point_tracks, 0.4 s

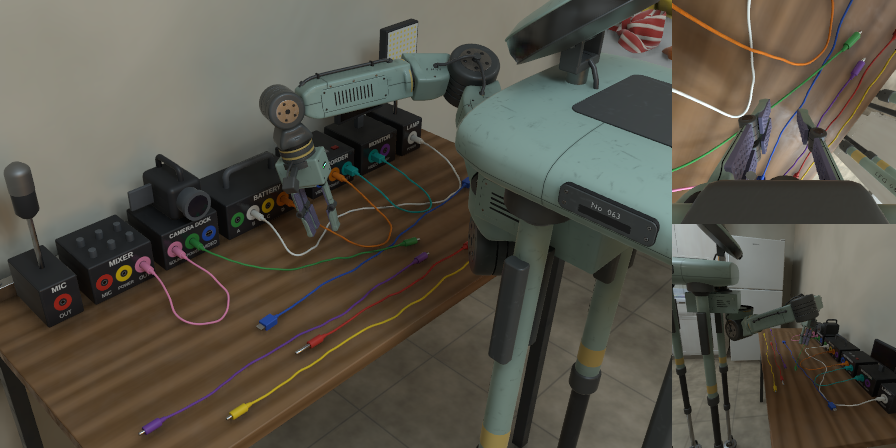R -26 -4 1477, 29 83 49, 92 -10 -38, 34. Base. Camera 905, 0 -83 -55
0: (302.5, 167.0, 1.419)
1: (308.9, 222.2, 1.487)
2: (334.6, 219.5, 1.467)
base: (0.000, 0.000, 0.000)

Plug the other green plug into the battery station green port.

0: (345.1, 163.2, 1.441)
1: (343.8, 217.2, 1.511)
2: (367.1, 220.7, 1.482)
